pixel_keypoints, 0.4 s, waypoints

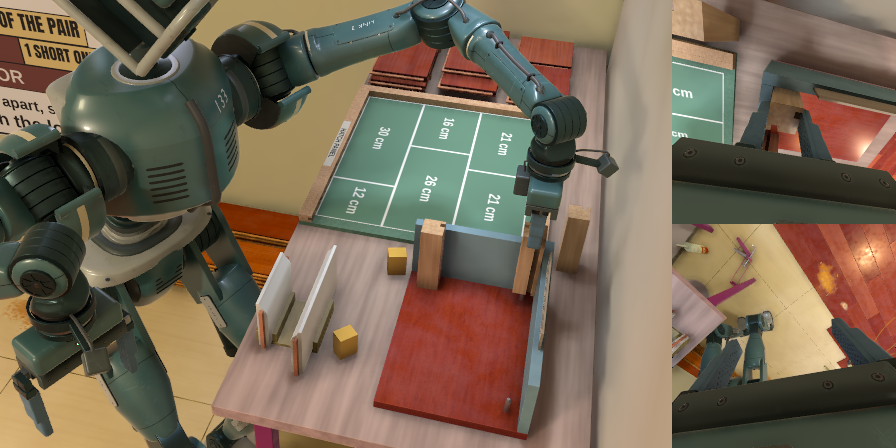R -290 196 964, -1 76 65, -65 49 -58, 110. L 314 13 1300, 0 76 65, -26 63 -73, 35. Base. Camera 1012, 0 -76 -65

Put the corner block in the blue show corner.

R232643500 L709427504696524514697512495 B500500500
